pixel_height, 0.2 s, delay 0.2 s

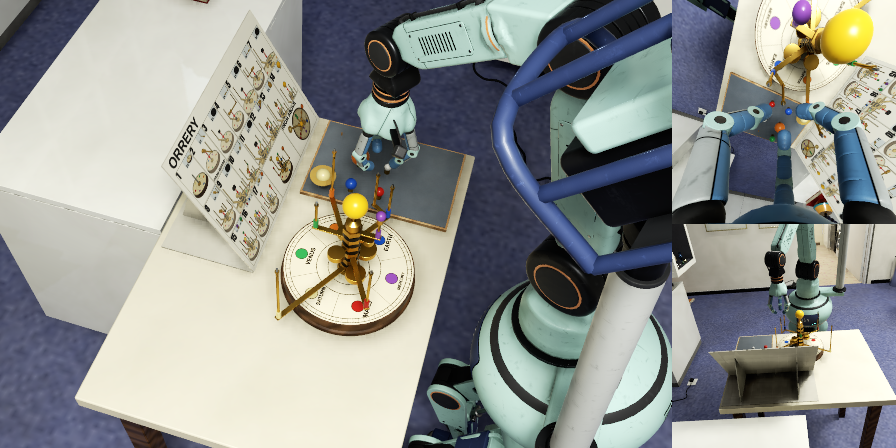R 121 1013 857, -1 100 -1, -94 -1 35, 32, tips 0 -24 147, 21 12 147, -21 12 147. Base. Camera 1265, 4 82 58, 100 -4 0

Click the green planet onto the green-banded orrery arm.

R376138201501500500501t500500500i500500500m500500500 B500500500
